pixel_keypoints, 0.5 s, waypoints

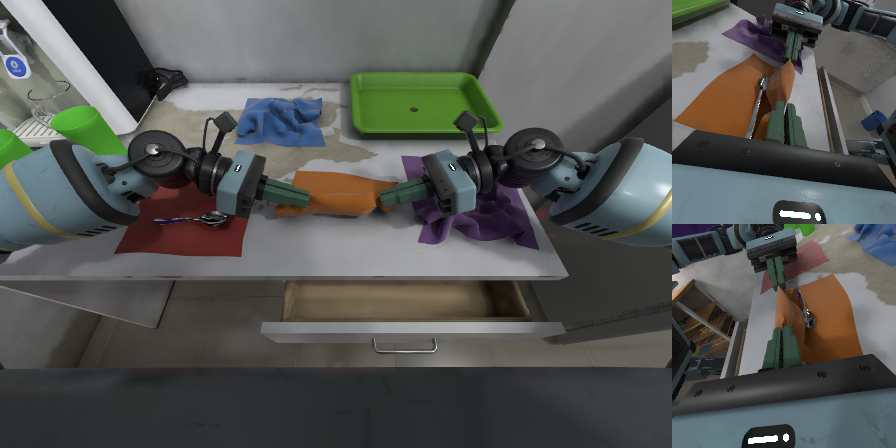R 88 -45 411, -94 25 24, 0 -70 71, 2. L -59 -44 412, 94 24 26, 2 70 -71, 4. Base. Head 0 57. Camera 496, 0 -54 -84

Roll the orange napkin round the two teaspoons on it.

R624435481550474515549463502 L393437477465478506466459508 B500500500 E499499
